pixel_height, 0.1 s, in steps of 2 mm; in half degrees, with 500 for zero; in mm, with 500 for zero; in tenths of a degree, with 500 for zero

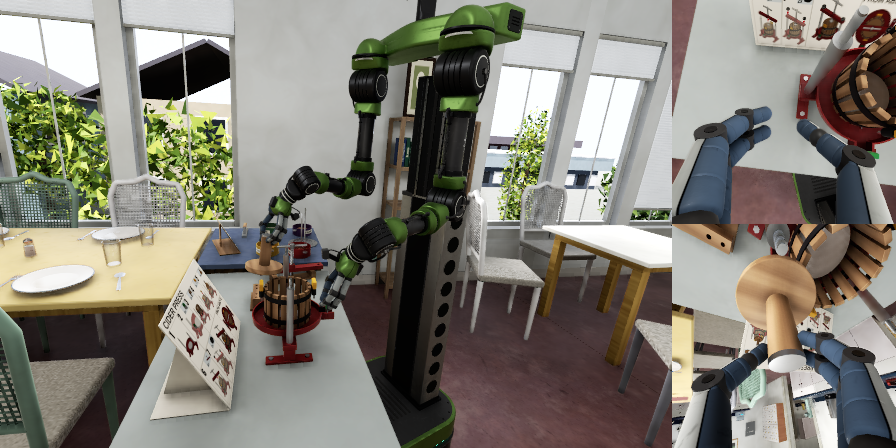R -211 355 1063, -31 84 -45, 75 -8 -66, 29, tips 0 -23 145, 12 23 146, -12 22 146. L -5 444 827, -47 87 -16, -22 5 97, 27, tips 0 23 145, 12 -22 147, -12 -21 146. Base. Camera 1386, 1 27 96, 100 -5 0

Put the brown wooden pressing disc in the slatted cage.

R279240520505494495485t500519493i500483494m500485495 L325299471500500500501i500499500m500500500 B500500500
